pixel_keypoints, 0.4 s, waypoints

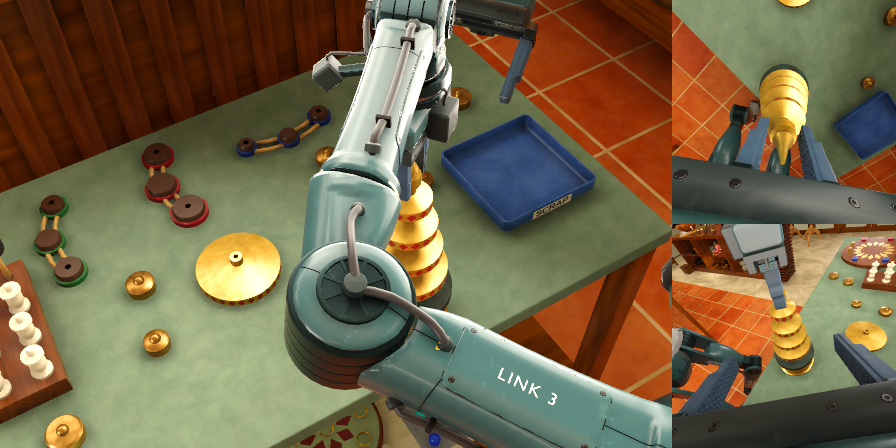R 143 -171 920, -35 93 -10, -90 -30 31, 110. L 80 -54 856, 5 64 76, 43 -71 56, 35. Base. Camera 891, -5 -64 -77

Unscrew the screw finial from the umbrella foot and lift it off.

L574300501586406497555447504 B500500500
